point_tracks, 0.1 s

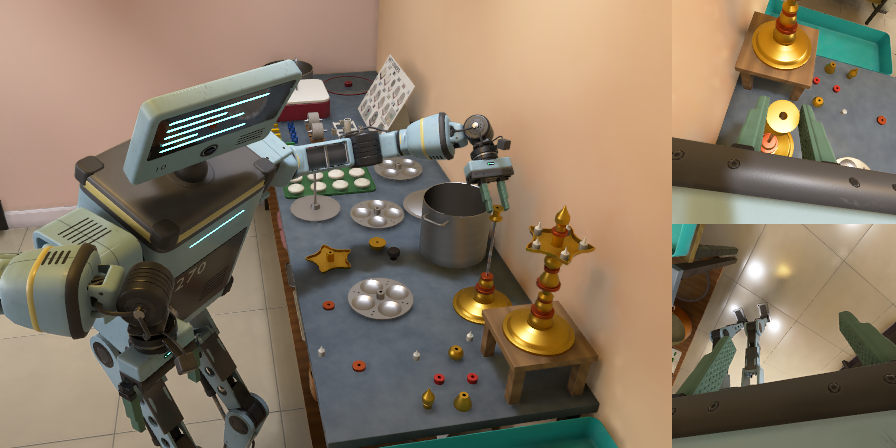R -266 273 1034, 0 84 54, -54 45 -71, 110. L 404 -44 1644, 17 95 -28, -98 12 -17, 32. Base. Camera 1169, 0 -84 -54
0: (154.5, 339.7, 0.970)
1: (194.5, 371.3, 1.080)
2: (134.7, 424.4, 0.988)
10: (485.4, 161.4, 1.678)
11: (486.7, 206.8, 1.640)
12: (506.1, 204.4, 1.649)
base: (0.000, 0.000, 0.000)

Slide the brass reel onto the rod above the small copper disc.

0: (154.5, 339.6, 0.970)
1: (194.4, 371.3, 1.080)
2: (134.7, 424.4, 0.988)
10: (484.9, 163.3, 1.681)
11: (492.1, 207.9, 1.647)
12: (499.6, 207.0, 1.650)
